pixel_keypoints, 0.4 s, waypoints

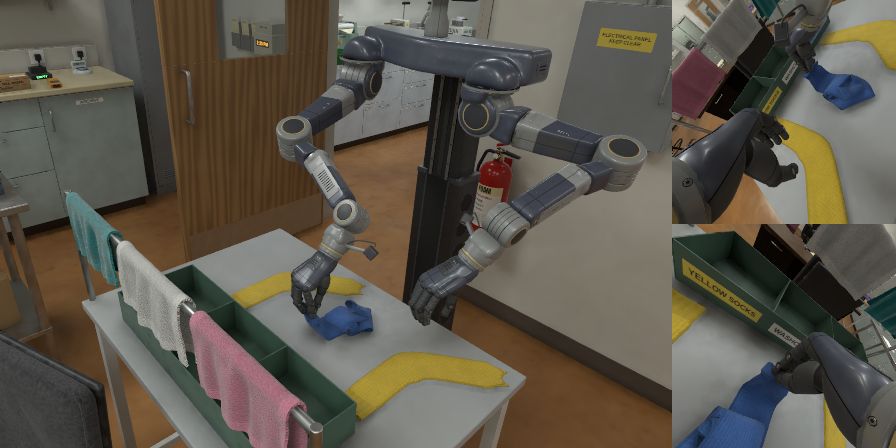R -56 201 1151, -7 90 44, -77 23 -59, 0, tips 15 42 125, 26 49 125, 4 51 126, -13 47 121, -27 49 109. L 204 184 1046, -4 89 46, 98 -6 19, 40, tips 15 -20 125, 21 -74 125, 4 -74 125, -12 -75 121, -27 -77 109. Base. Camera 794, 4 -89 -46

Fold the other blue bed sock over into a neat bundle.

R493550516494614516487618517t502523490i494488495m501493497r500500500l500500500 L603557500609627501581631499t500500500i500500500m500500500r500500500l500500500 B500500500
